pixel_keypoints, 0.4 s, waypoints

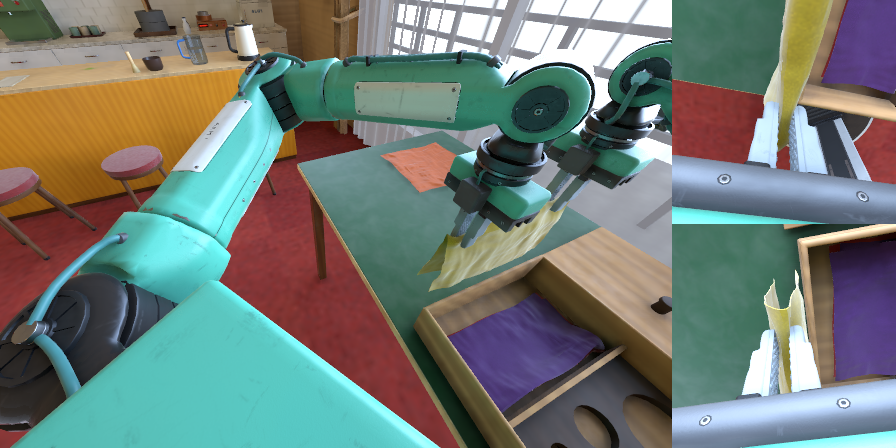R 402 -42 450, 1 70 72, 40 66 -64, 10. L 205 19 391, 0 69 72, 41 66 -63, 10. Base. Camera 534, 0 -70 -72

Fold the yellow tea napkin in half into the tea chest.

R762373506706458501719469509 L659420508630522510618507501 B490487500
